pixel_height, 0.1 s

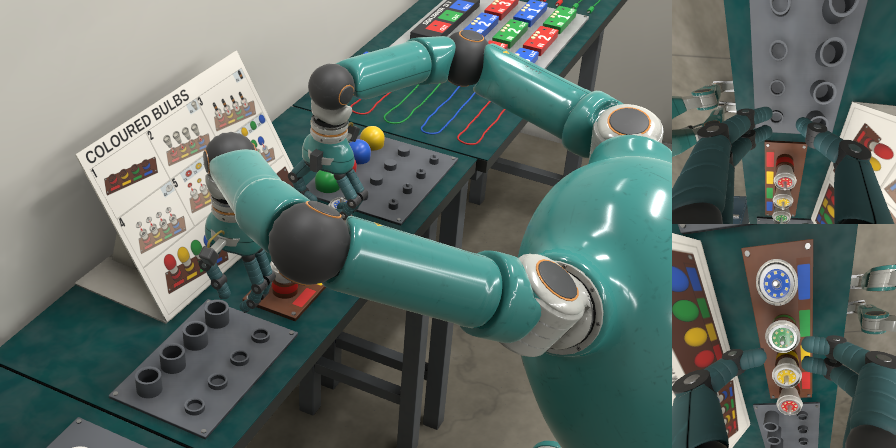R 2 1054 1557, -3 100 2, 86 4 -51, 34, tips 0 -26 130, 12 25 131, -12 25 131. L -127 1035 1303, 1 100 -1, -88 1 47, 26, tips 0 22 146, 12 -21 147, -12 -21 146. Base. Camera 1143, 1 57 82, 100 -2 0

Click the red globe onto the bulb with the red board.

R324201105500500500500t500499500i500500500m500500500 L236293107500500500501t500500500i500499500m500500500 B500500500
